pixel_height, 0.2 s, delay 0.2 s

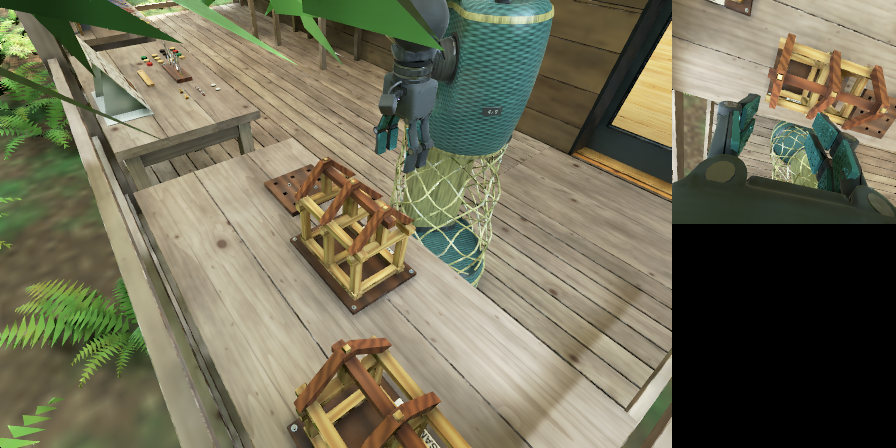R 125 379 598, 0 100 -1, -58 1 81, 70. Base. Camera 743, 0 69 72, 100 0 0

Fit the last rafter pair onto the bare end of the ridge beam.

done
